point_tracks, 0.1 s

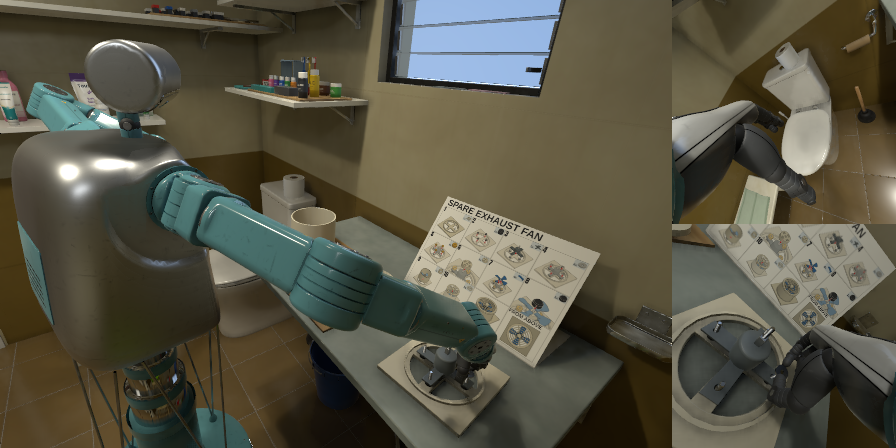R 278 318 721, -4 91 42, 76 -25 60, 8, tips 18 30 107, 18 62 108, 6 44 64. L -559 -111 1296, -4 91 42, -28 40 -87, 96, tips 15 12 123, 21 -106 124, 4 -106 125. Base. Camera 627, 4 -91 -42
0: (480.3, 330.4, 0.670)
1: (464.2, 378.1, 0.712)
2: (471.2, 371.2, 0.729)
3: (0.018, 0.030, 0.107)
4: (0.018, 0.062, 0.108)
5: (0.006, 0.044, 0.064)
10: (182.2, 162.5, 1.246)
11: (176.4, 198.8, 1.246)
12: (196.7, 188.9, 1.347)
13: (0.015, 0.012, 0.123)
14: (0.021, -0.106, 0.124)
15: (0.004, -0.106, 0.125)
base: (0.000, 0.000, 0.000)

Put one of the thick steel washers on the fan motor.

0: (479.7, 332.6, 0.673)
1: (464.7, 379.0, 0.717)
2: (469.7, 374.1, 0.729)
3: (0.018, 0.033, 0.105)
4: (0.019, 0.058, 0.106)
10: (182.2, 162.5, 1.246)
11: (176.5, 198.8, 1.246)
12: (196.7, 188.9, 1.347)
